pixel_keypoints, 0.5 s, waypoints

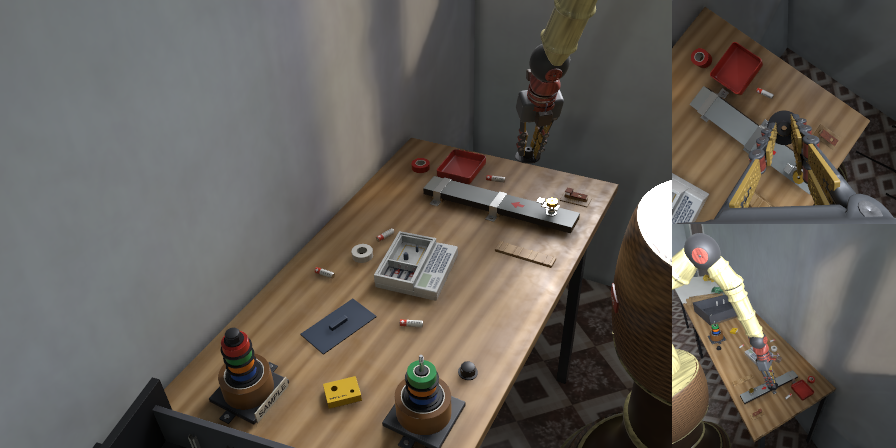R 470 -187 1671, 8 55 83, 99 -14 0, 22. Base. Camera 1082, -11 -78 -61

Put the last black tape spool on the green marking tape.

R690338415671397418684392422 B500500500
